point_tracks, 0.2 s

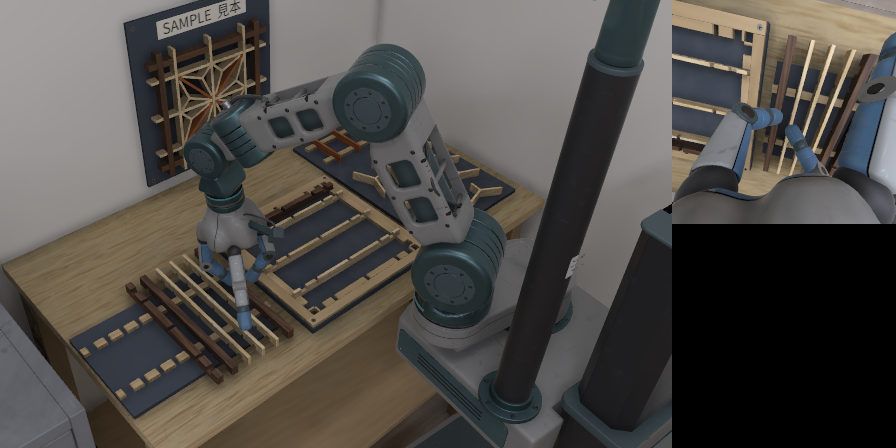R -160 86 1255, 6 76 65, -98 16 -9, 13, tips 0 -16 157, 129 0 133, 0 16 157, -129 0 133. Base. Camera 1759, 5 -77 -64
0: (229.1, 220.1, 1.177)
1: (249.8, 272.6, 1.256)
2: (230.5, 275.8, 1.253)
3: (0.000, -0.016, 0.157)
4: (0.129, 0.000, 0.133)
5: (0.000, 0.016, 0.157)
6: (-0.129, 0.000, 0.133)
base: (0.000, 0.000, 0.000)

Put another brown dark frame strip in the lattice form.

0: (194.2, 232.3, 1.151)
1: (219.0, 281.1, 1.237)
2: (199.7, 287.9, 1.229)
3: (0.000, -0.017, 0.158)
4: (0.128, 0.000, 0.133)
6: (-0.128, 0.000, 0.133)
